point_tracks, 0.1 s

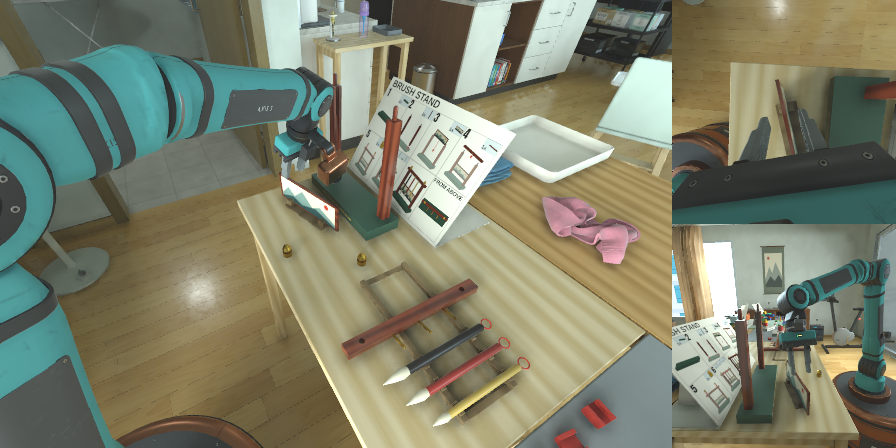R -111 -142 828, -24 54 81, 70 -48 53, 40. Camera 571, -1 -74 -67
0: (299.1, 133.1, 0.731)
1: (283.1, 173.0, 0.813)
2: (300.9, 164.0, 0.844)

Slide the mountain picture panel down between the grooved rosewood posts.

0: (299.0, 134.9, 0.735)
1: (283.1, 174.5, 0.816)
2: (300.8, 165.5, 0.848)
